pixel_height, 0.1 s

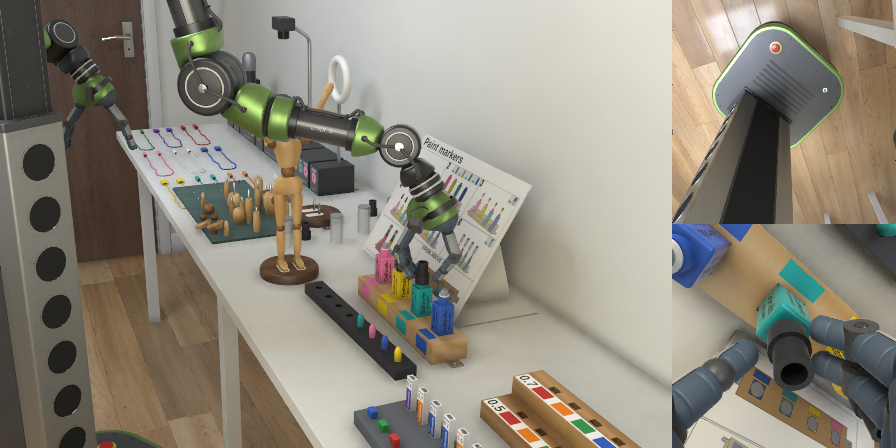R 164 576 1342, -7 100 3, -92 -7 37, 29, tips 0 -24 145, 12 23 147, -12 23 147. L -528 453 1773, 0 100 0, 100 0 0, 126, tips 0 75 145, 12 -74 147, -12 -74 147. Base. Camera 697, 0 34 94, 100 -1 0

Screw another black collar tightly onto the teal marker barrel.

R424271121499492499499t500501500i500500500m500500500 L098142244500500500500 B500500500
